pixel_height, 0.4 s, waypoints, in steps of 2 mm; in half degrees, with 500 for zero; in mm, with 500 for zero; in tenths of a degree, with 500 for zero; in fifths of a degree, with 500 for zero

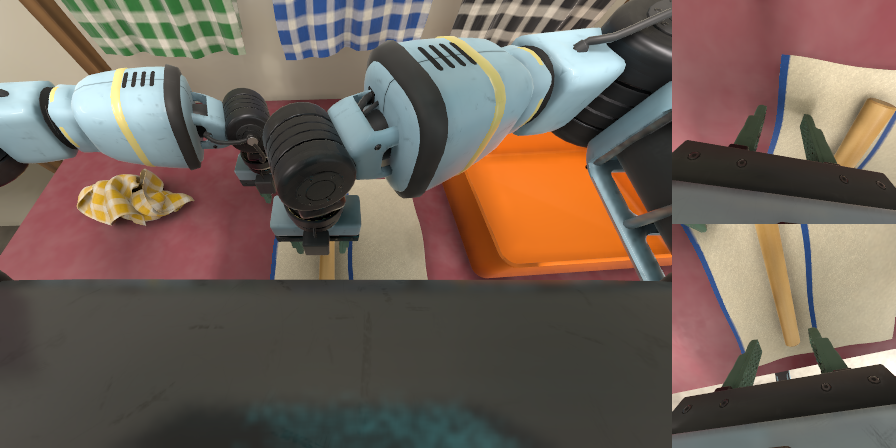R -25 361 141, 0 100 -1, 100 0 1, 61. L -133 445 297, 1 100 0, 100 -1 0, 45. Base. Head 0 63. Camera 1278, 0 89 45, 100 0 0

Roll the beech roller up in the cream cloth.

R288264437500500500488 L279196416500500500500
